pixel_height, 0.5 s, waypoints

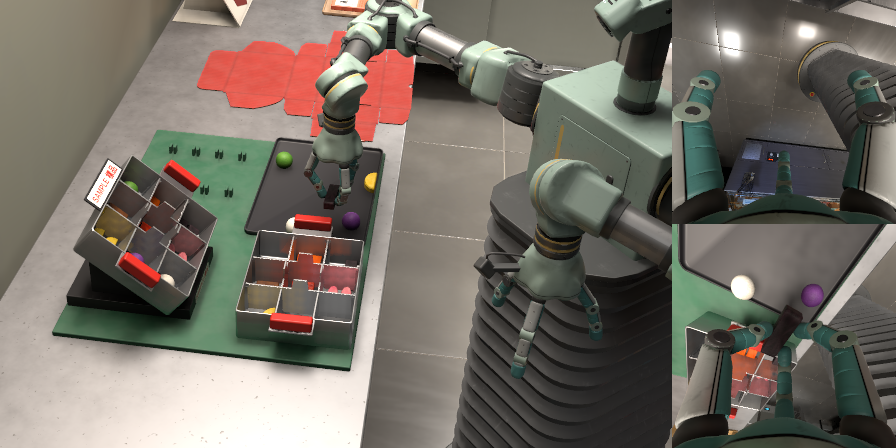R 48 1132 1643, -1 100 0, 98 1 -19, 27, tips 0 -23 147, 18 11 146, -18 11 145. L 321 948 1055, 0 100 0, -54 0 84, 142, tips 0 82 147, 71 -41 147, -71 -41 147. Base. Camera 1259, 3 59 81, 100 -4 0

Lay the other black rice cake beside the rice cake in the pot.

R340228127501491500485t500504499i498498499m501497500 L536332310 B500500500
